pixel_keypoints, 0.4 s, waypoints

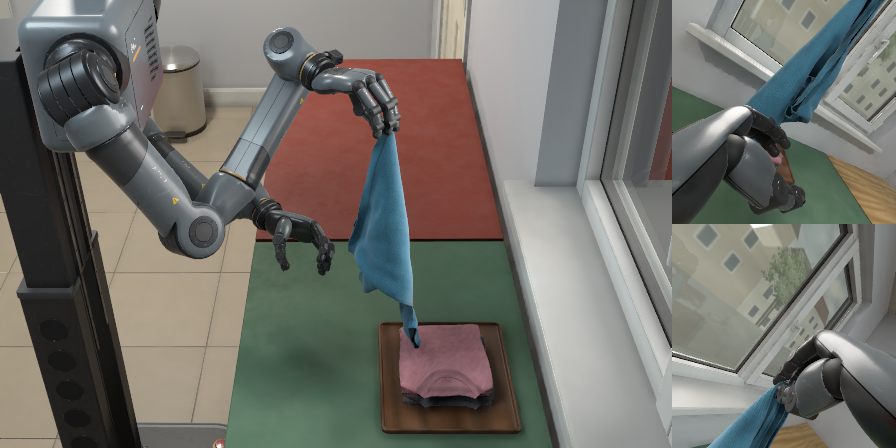R 81 -159 1456, 50 87 6, 54 -25 -80, 0, tips 16 46 120, 24 58 125, 6 59 124, -13 54 121. L -62 71 1663, 10 77 -63, -99 10 -4, 50, tips 17 -13 124, 27 -80 125, 6 -80 124, -16 -81 121. Base. Camera 1224, -1 -81 -58

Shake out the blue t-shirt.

R512258501t504517492i499485494m500494497r500500500 L462481500447557500487551501t500501500i500500500m500500500r500500500
